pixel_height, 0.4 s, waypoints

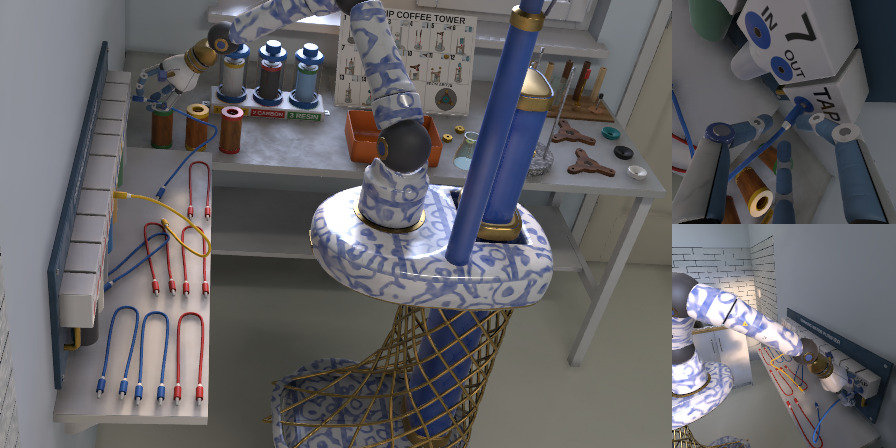R -290 1064 1851, -66 75 8, -35 -39 85, 31, tips 0 -23 147, 20 13 147, -20 12 146. Base. Camera 1253, 9 59 80, 99 -14 0

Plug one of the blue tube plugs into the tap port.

R148098187509483513499i500498500m500500500
